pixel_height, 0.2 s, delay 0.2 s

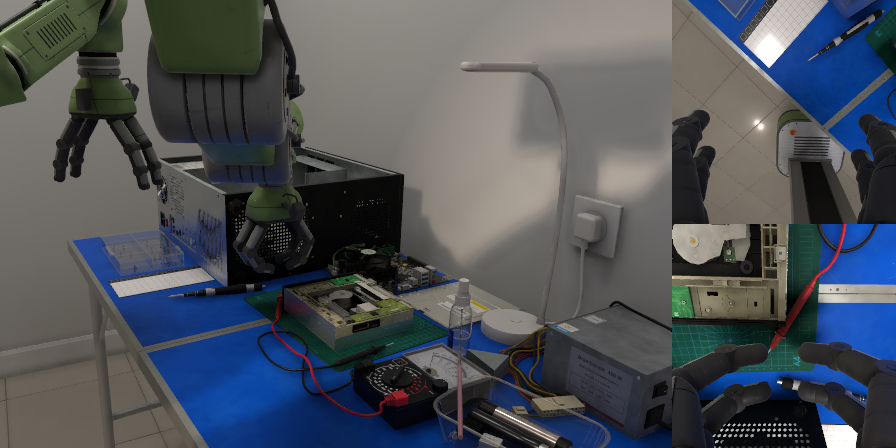R -96 365 965, 0 100 0, -83 0 -56, 23, tips 18 -20 131, 18 19 130, -18 19 130, -18 -19 131. L -350 196 913, 0 100 0, 96 0 -27, 126, tips 18 74 147, 18 -74 147, -18 -74 147, -18 74 147. Camera 428, 1 28 96, 100 -2 0

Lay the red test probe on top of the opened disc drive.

R274292018500504500501t500500500i500500500m500500500r500500500 L107175232500500500500
